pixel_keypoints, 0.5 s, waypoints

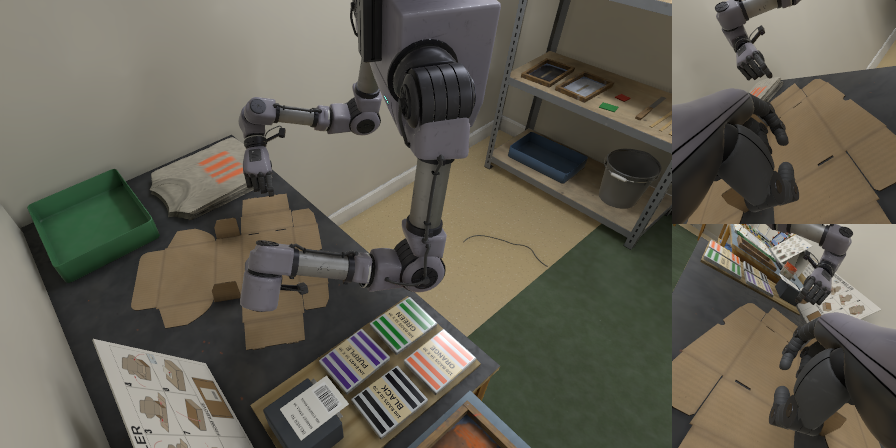R -196 -86 1342, 9 87 49, 13 48 -87, 9, tips 15 29 109, 22 63 109, 5 43 74, -11 41 66, -27 37 59. L -147 136 1115, 1 50 87, 17 85 -50, 9, tips 15 -29 109, 22 -64 110, 5 -43 74, -11 -40 66, -27 -37 60. Base. Camera 978, -6 -71 -70

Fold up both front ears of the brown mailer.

R456401531461449537462458534t500500500i500500500m500500500r500500500l500500500 L473564518477610509475589515t500500500i500500500m500500500r500500500l500500500
